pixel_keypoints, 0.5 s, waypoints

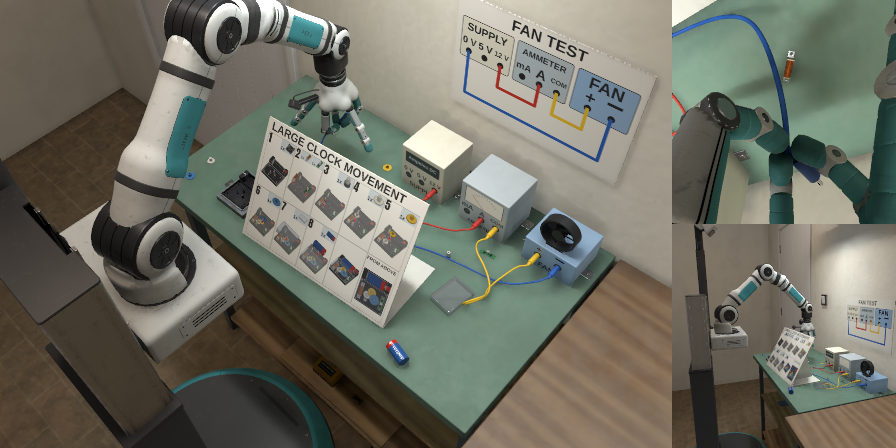R 6 -230 1598, 8 61 79, 48 -72 50, 6, tips 0 -8 131, 103 -33 138, 9 8 133, -9 8 133, -97 -32 141. Base. Camera 2051, -6 -62 -78

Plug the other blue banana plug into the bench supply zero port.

R527330462528391467532382464t500500500i500500500m496499498r504499498l500500500 B500500500
